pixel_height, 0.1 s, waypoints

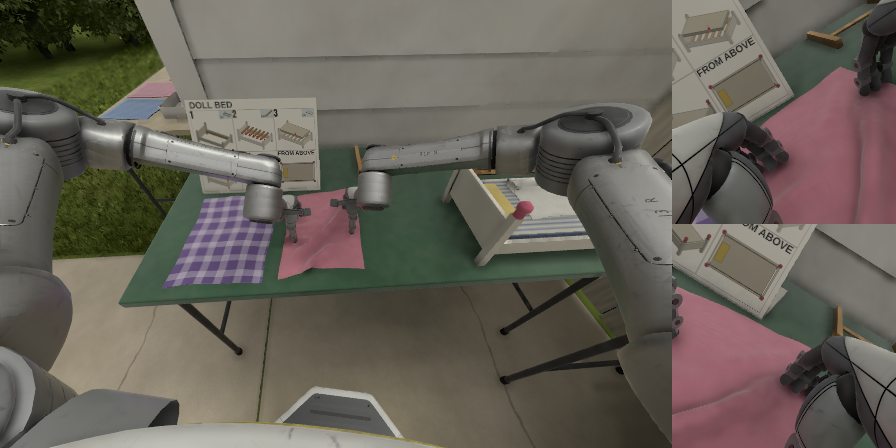R 40 551 520, -12 99 2, -5 -2 100, 87, tips 10 -1 134, 25 103 135, 7 103 136, -12 104 132. L -120 549 485, 12 99 4, 5 3 -100, 84, tips 10 -1 134, 25 -101 136, 6 -101 136, -12 -102 131. Base. Head 6 48. Camera 568, 0 75 67, 100 0 0

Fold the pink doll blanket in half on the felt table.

R347217014500500500500t500500500i500500500m500500500r500500500 L296225015500500500499t500499500i500500500m500500500r500501500 B500501500 E502500
